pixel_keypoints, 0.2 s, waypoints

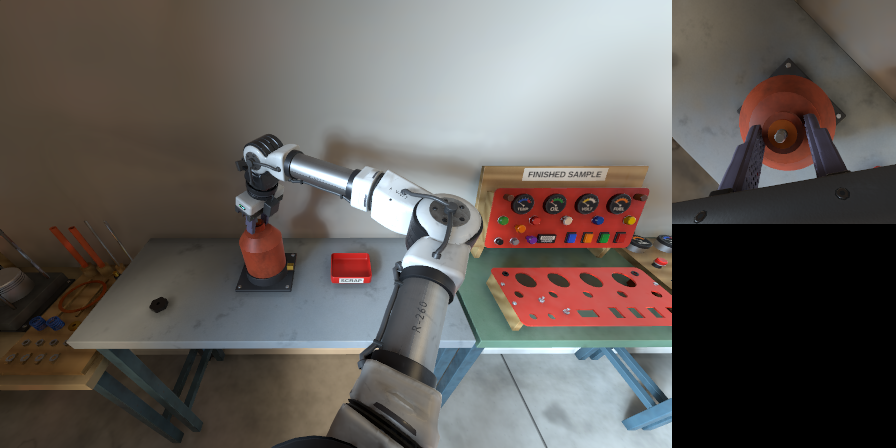R -204 0 694, -28 62 73, 54 -53 66, 38. Base. Camera 1476, 0 -78 -63

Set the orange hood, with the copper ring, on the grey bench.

R425450500415505507427492494 B500500500
